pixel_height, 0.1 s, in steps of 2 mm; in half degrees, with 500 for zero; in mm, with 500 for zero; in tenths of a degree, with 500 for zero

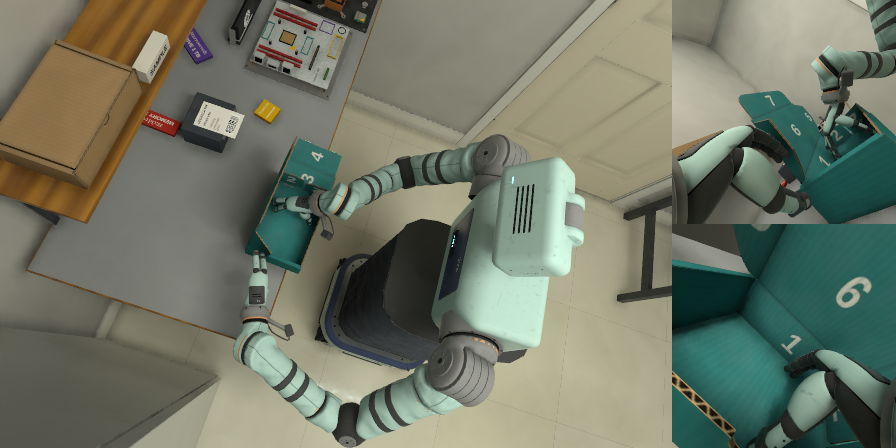R 90 1128 368, -6 100 -5, -94 -4 34, 81, tips 12 -11 103, 17 89 104, 3 90 105. L 8 1027 204, -5 74 67, 5 67 -74, 49, tips 13 -8 105, 17 -69 105, 4 -71 105. Base. Camera 1961, 18 94 29, 98 -19 0

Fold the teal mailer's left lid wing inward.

R291216412499500498500t501501500i500501499m501500501 L265258466501498500501t499501500i502497500m500500500 B500500500
